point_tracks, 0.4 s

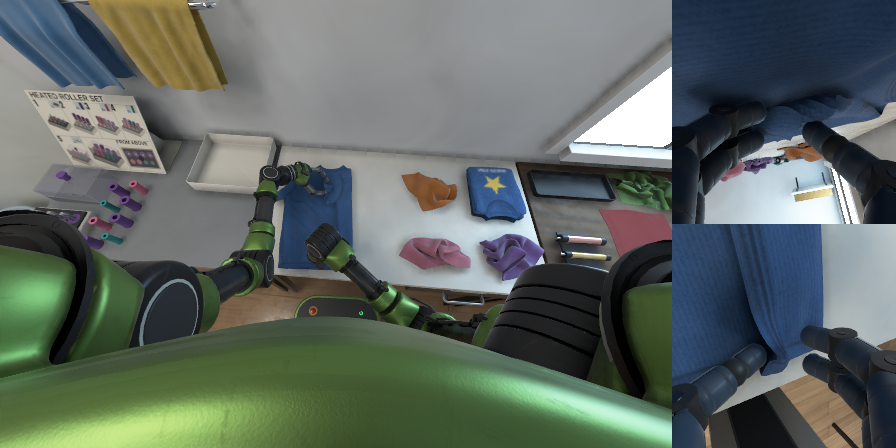R 8 138 799, 46 38 80, 88 -12 -46, 24, tips 0 -21 146, 12 20 147, -12 20 147. L -47 -159 936, 76 30 58, 27 -95 14, 26, tips 0 22 146, 12 -21 147, -12 -21 147. Base. Head 3 66. Camera 1600, 0 -41 -91
0: (319.8, 252.5, 0.703)
1: (331.8, 261.9, 0.809)
2: (342.8, 261.4, 0.789)
3: (0.000, -0.021, 0.146)
4: (0.012, 0.020, 0.147)
5: (-0.012, 0.020, 0.147)
10: (299.2, 172.5, 0.867)
11: (325.2, 179.8, 0.939)
12: (322.2, 190.0, 0.933)
13: (0.000, 0.022, 0.146)
14: (0.012, -0.021, 0.147)
15: (-0.012, -0.021, 0.147)
base: (0.000, 0.000, 0.000)
head: (0.049, 1.151)

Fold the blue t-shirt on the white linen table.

0: (318.7, 250.4, 0.684)
1: (330.7, 260.4, 0.791)
2: (342.0, 259.9, 0.771)
10: (296.0, 169.2, 0.845)
11: (322.3, 177.2, 0.920)
12: (319.0, 187.5, 0.914)
